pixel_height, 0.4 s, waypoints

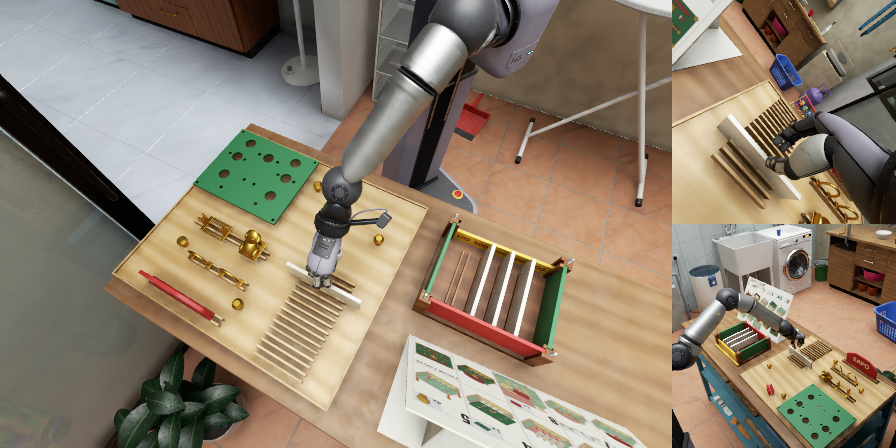R -31 646 239, 1 100 0, -43 0 -90, 15, tips 12 25 105, 20 53 105, 5 53 105, -9 34 55. Base. Camera 748, -2 88 48, 100 3 0

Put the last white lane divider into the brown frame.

R322282050500509500501t500500500i500500500m500500500r500500500 B500500500
